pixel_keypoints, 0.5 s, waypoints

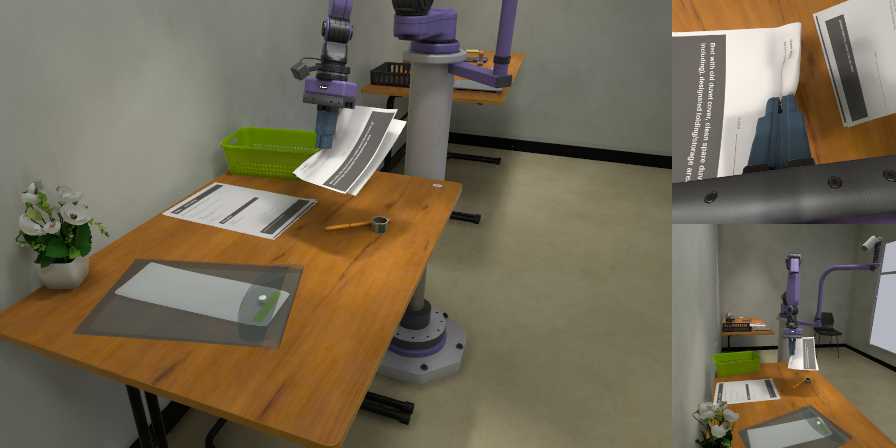R -24 -167 1045, -12 96 25, -84 -24 49, 2. Camera 526, 0 -89 -46

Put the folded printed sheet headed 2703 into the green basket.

R474246616465325631462323631
